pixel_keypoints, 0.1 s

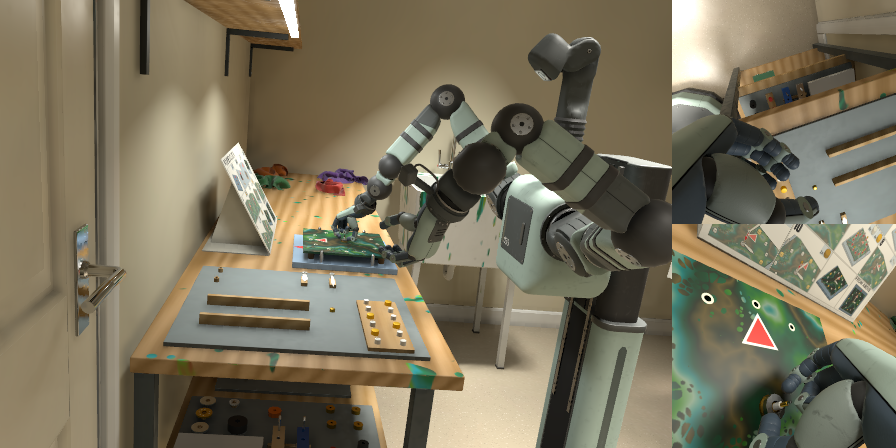R 24 48 1676, -9 97 24, -75 -23 62, 13, tips 15 21 90, 14 57 92, 6 37 62, -8 34 56. L 79 22 904, -62 -1 78, -6 -100 -6, 25, tips 12 -21 105, 18 -58 106, 4 -58 106, -10 -58 102. Base. Camera 500, 9 -97 -24

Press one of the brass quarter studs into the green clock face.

R511463501513525504500521498t500499500i500500500m500500500r500500500 L607521501548495501550542501t500500500i500500500m500500500 B500500500
